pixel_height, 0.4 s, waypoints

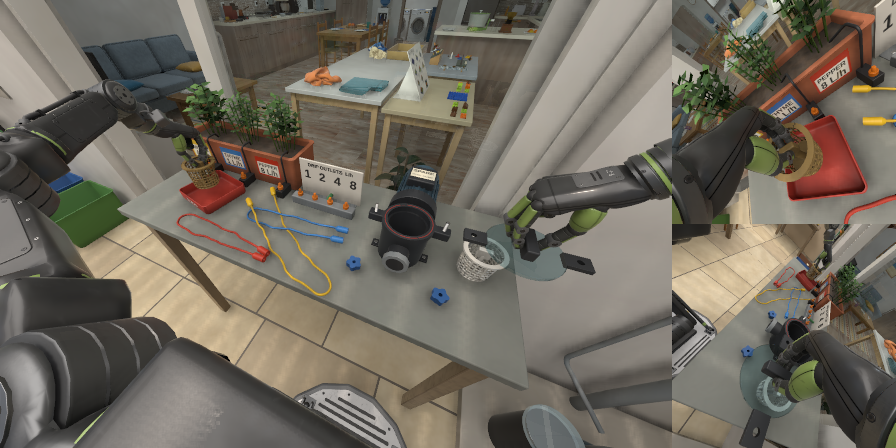R 320 287 237, 1 100 0, -91 1 41, 13, tips 15 31 124, 23 59 126, 6 59 125, -10 43 56, -22 42 51. L -417 356 606, 0 100 0, -41 0 -91, 7, tips 15 -36 124, 24 -58 125, 7 -58 125, -10 -42 56, -22 -42 51. Base. Head 24 46. Camera 481, 0 72 69, 100 0 0

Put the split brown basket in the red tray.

R528240195500500500487t502517495i498489496m499493497r500500500l501499501 L201171088500500500493t501486495i499506498m499508496r500500500l501500500 B500500500
